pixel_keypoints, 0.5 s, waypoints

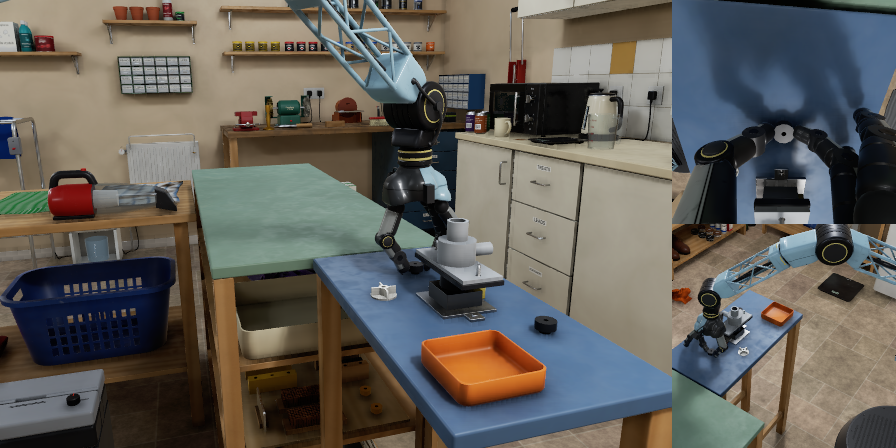R 145 66 1000, 4 96 26, 96 -11 26, 23, tips 0 -24 175, 30 99 175, 0 22 178, -30 95 176. Camera 1204, -2 -97 -25

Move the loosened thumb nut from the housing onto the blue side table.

R577457500566554500589550501t500499500i500500500m500501500r500500500
